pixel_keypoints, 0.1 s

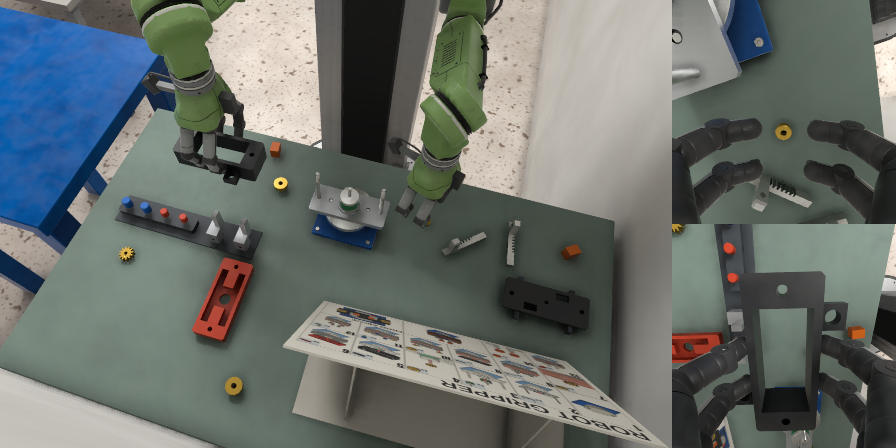R -195 -128 784, 1 48 88, 28 -84 46, 53, tips 19 -34 146, 18 35 146, -18 35 146, -18 -34 146. L 166 -34 877, 0 48 88, 60 -70 38, 32, tips 18 24 131, 18 -24 131, -18 -24 130, -18 24 130. Base. Camera 1603, -1 -48 -88

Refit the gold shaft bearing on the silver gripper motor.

R365308499377405504390365495t500513497i499481496m500478495r500520495 L596420515593459514576491512t500500500i500500500m500500500r500500500 B500500500
